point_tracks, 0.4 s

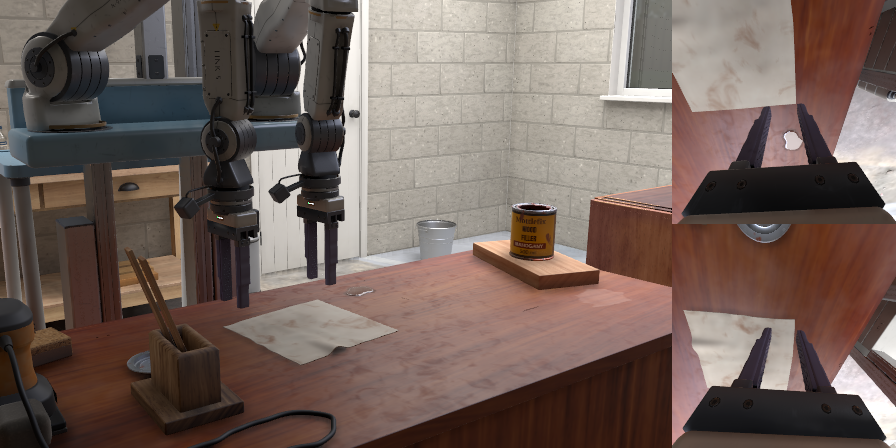R -158 112 1090, 0 98 22, -66 -16 73, 36. L -25 87 1207, 1 97 22, -66 -16 73, 38. Camera 403, 0 -98 -22
0: (230.8, 219.7, 1.064)
1: (243.7, 299.5, 1.070)
2: (223.6, 290.9, 1.111)
10: (319.4, 205.2, 1.180)
11: (309.7, 270.0, 1.228)
12: (331.4, 277.2, 1.186)

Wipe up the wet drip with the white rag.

0: (230.3, 221.4, 1.065)
1: (243.3, 301.2, 1.070)
2: (223.0, 292.6, 1.111)
10: (318.5, 206.1, 1.179)
11: (308.2, 271.1, 1.227)
12: (330.2, 278.3, 1.185)
